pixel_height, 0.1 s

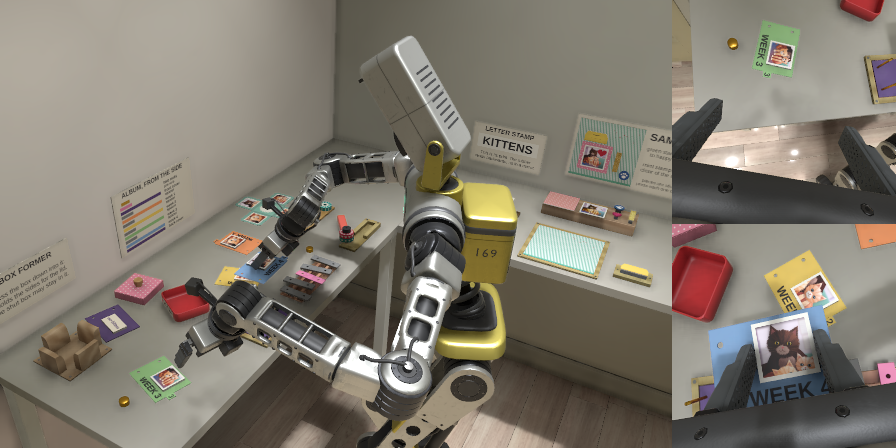R -165 888 1335, -52 82 26, 45 0 89, 54. L -222 803 901, -39 82 42, 74 0 68, 110. Base. Camera 1007, 1 50 86, 100 -3 0

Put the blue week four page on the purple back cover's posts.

R277264121499503499498 L207346204 B500500500
